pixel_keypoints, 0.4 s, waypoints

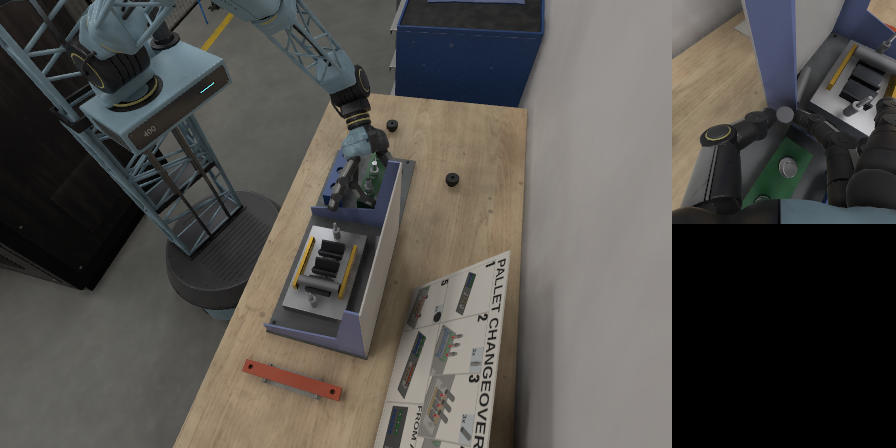R 108 -69 943, 27 96 10, -96 28 -6, 18, tips 0 -21 174, 30 119 161, 0 20 177, -30 119 161. Camera 849, -11 -55 -83

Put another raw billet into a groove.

R528371466546441468536446469t500520491i500487509m500465483r500487509
